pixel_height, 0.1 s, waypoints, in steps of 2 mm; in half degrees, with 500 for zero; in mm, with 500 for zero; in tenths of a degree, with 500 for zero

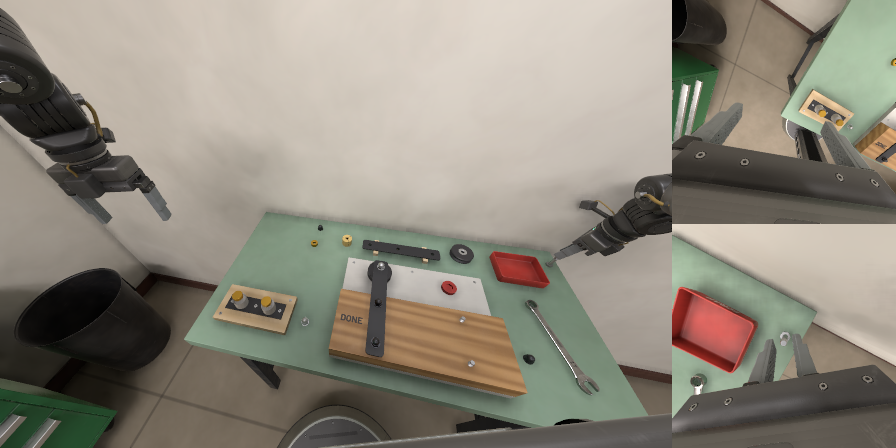R 692 539 425, -12 97 23, 88 0 48, 24. L -415 310 343, 0 100 0, 100 0 7, 110. Base. Camera 1455, 0 70 71, 100 0 0

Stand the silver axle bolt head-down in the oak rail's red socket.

R558256447500500500500 L134214572 B500500500
